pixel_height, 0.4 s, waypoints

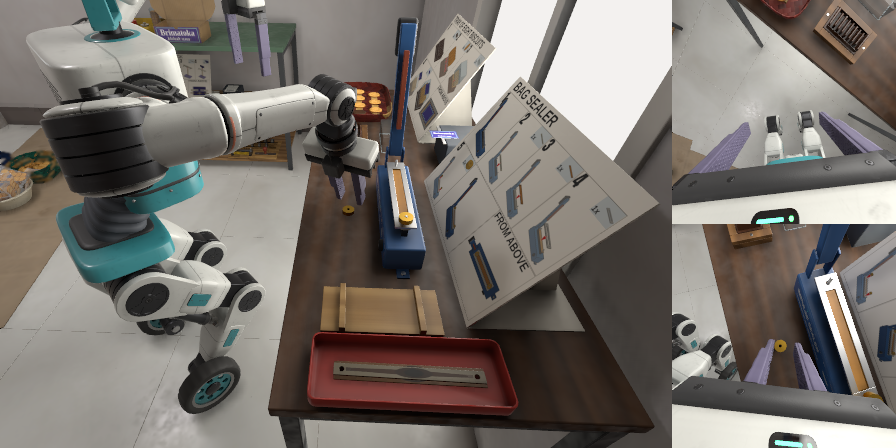R 34 444 600, 16 93 34, 90 0 -44, 36. L -223 294 977, 0 100 0, 67 0 -74, 128. Base. Camera 504, 1 66 75, 100 -1 0

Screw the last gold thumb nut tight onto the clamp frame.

R348197046501482499500 L250063210 B500500500
